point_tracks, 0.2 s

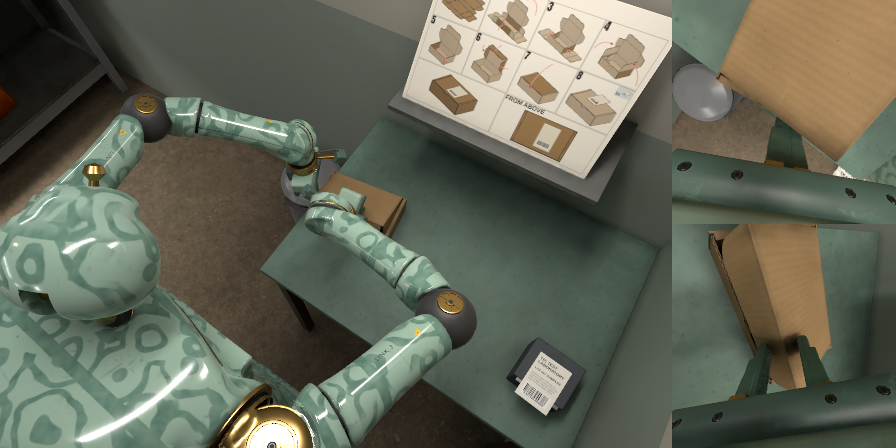R 48 -17 1049, 30 -1 95, 37 -92 -13, 32. L -51 -77 1136, 17 47 86, -14 88 -45, 0. Base. Camera 1669, -8 -45 -89
0: (340.4, 215.0, 0.934)
1: (351.3, 225.9, 1.052)
2: (359.9, 205.0, 1.046)
10: (303.3, 164.4, 1.032)
11: (313.8, 195.8, 1.131)
12: (315.1, 189.0, 1.140)
base: (0.000, 0.000, 0.000)

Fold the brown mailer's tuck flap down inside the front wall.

0: (341.6, 213.8, 0.939)
1: (352.5, 224.5, 1.057)
2: (361.0, 204.0, 1.050)
10: (304.2, 167.2, 1.042)
11: (314.0, 198.2, 1.142)
12: (315.3, 191.4, 1.151)
